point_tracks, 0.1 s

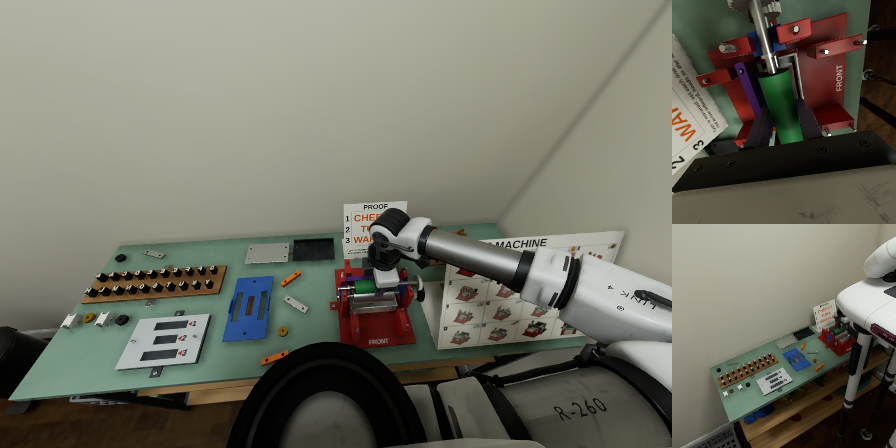R 110 163 594, 2 68 73, 8 73 -68, 34. Base. Camera 656, 0 -68 -73
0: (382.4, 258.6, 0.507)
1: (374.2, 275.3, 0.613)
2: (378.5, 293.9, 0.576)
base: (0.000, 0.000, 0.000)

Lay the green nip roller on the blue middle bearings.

0: (382.1, 259.9, 0.509)
1: (374.4, 277.7, 0.612)
2: (377.9, 293.1, 0.582)
